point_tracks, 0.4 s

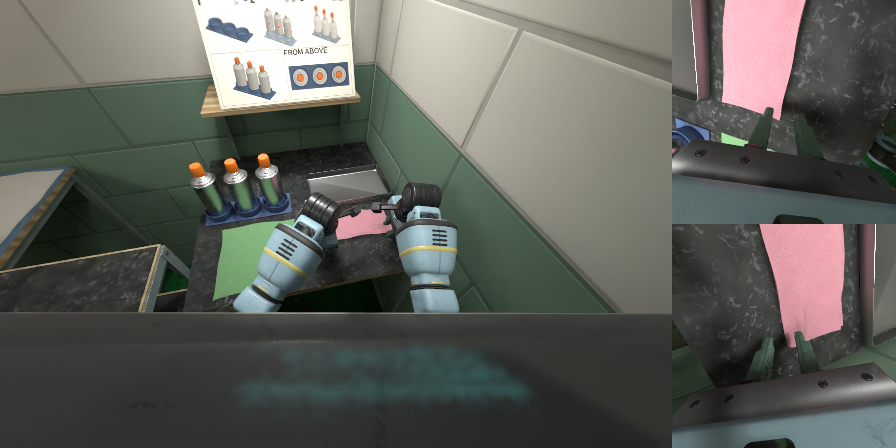R 169 14 739, -15 37 92, -18 -92 34, 30. L -24 43 716, 3 34 94, 17 92 -34, 30. Base. Camera 637, 0 -63 -78
0: (403.9, 212.0, 0.629)
1: (389.9, 234.8, 0.731)
2: (385.9, 220.2, 0.748)
10: (324.3, 223.9, 0.604)
11: (328.7, 244.7, 0.708)
12: (326.0, 229.4, 0.725)
base: (0.000, 0.000, 0.000)

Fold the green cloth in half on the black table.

0: (403.9, 212.0, 0.629)
1: (389.9, 234.9, 0.731)
2: (385.9, 220.3, 0.748)
10: (324.4, 224.0, 0.603)
11: (328.7, 244.9, 0.707)
12: (326.1, 229.6, 0.725)
base: (0.002, 0.006, 0.075)
